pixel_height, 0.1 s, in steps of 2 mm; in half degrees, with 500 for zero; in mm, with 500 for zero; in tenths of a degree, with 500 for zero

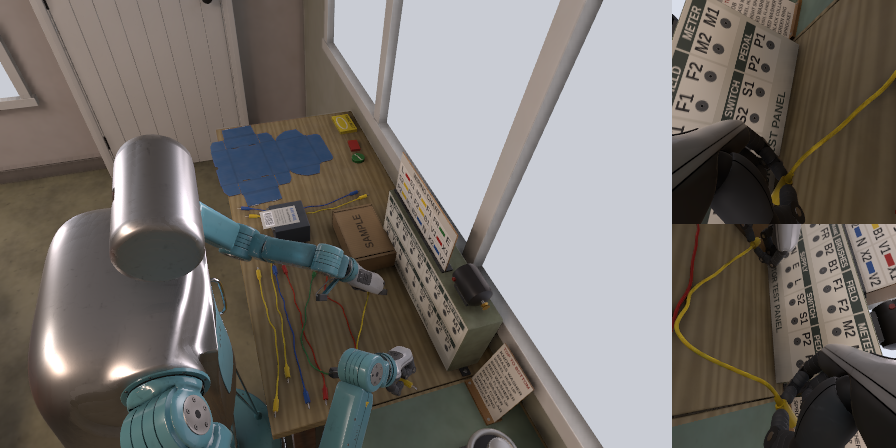R 185 942 396, 36 91 -23, 54 0 84, 2, tips 17 34 106, 19 58 107, 6 45 62. L 124 992 682, 12 91 41, -97 2 24, 1, tips 18 -34 106, 19 -58 107, 6 -44 63. Base. Camera 1800, 2 73 69, 100 -3 0

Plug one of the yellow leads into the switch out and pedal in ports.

R410373443500485500498t500503499i501496497m500500500 L373291406500518500499t500496499i501504498m500500500 B500500500
